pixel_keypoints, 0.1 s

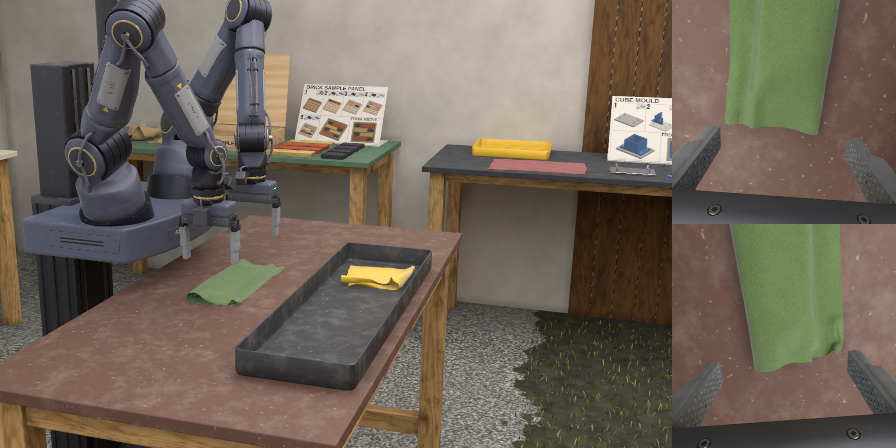R -273 68 1791, -1 97 26, 95 8 -29, 104. L -201 14 2006, -1 97 25, -96 -8 28, 104. Base. Camera 618, 1 -97 -25

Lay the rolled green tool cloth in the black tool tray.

R378493513 L416463503 B500500500
